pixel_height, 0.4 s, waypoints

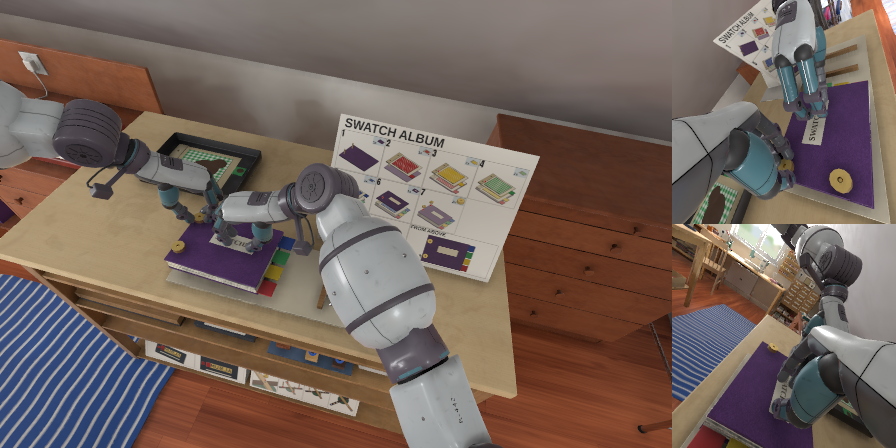R -159 573 416, -27 96 7, -93 -28 24, 26, tips 21 34 153, 30 81 154, 6 81 154. L -265 579 487, -1 100 1, -92 -1 -39, 14, tips 22 -41 153, 34 -76 155, 9 -75 154. Base. Camera 672, 6 77 64, 100 -7 0

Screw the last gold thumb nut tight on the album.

R240241094500500501505t500495501i500501500m500501500 L197214092498555499486t501484495i499508497m500506498 B500500500
